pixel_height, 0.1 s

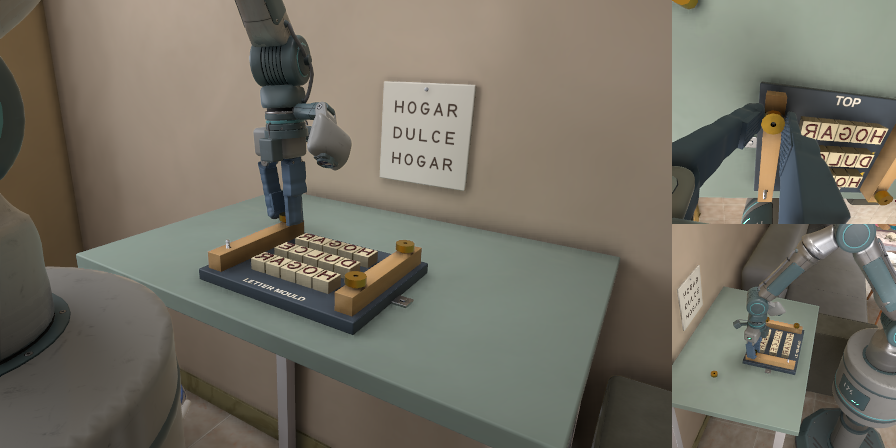R -70 253 775, 6 100 -5, 73 -8 -68, 26. Base. Camera 311, 1 32 95, 100 -2 0

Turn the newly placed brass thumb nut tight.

R288216059500562500489 B500500500
